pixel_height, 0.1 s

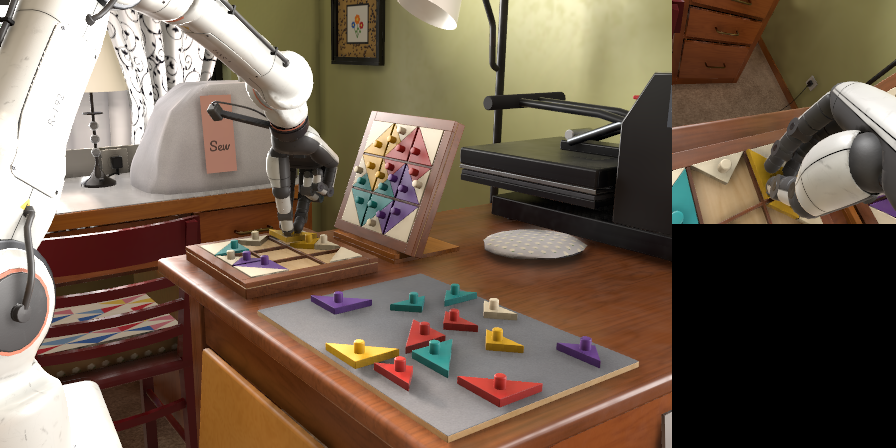R -85 311 1242, -4 100 0, 25 1 97, 1, tips 21 55 177, 34 76 178, 9 78 178, -14 61 79, -31 59 73. Camera 371, 0 24 97, 100 0 0

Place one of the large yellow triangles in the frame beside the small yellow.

R288223058500500501499t500507498i499497499m500496498r499500500l501500500
